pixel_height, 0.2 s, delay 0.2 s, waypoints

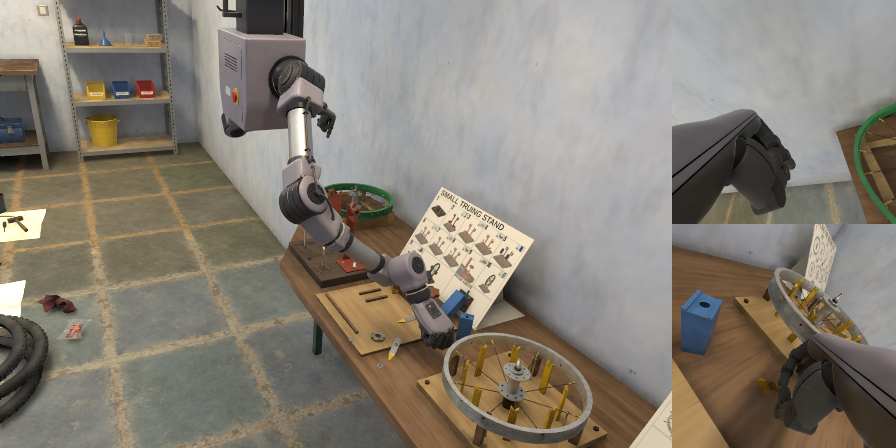R 304 835 1061, 0 100 0, 70 0 -71, 0, tips 15 38 108, 21 51 109, 5 45 63, -12 43 56, -28 40 51. L -4 588 2139, 0 100 0, -67 0 -75, 0, tips 21 -44 81, 20 -47 125, 5 -44 74, -11 -40 66, -27 -38 60. Base. Camera 871, 3 42 90, 100 -6 0

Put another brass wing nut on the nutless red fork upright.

R427339039500485499501t501507496i499493495m500499500r500500500l500500500 L326134283500501500500t500500500i500499500m500500500r500500500l500501500 B500500500
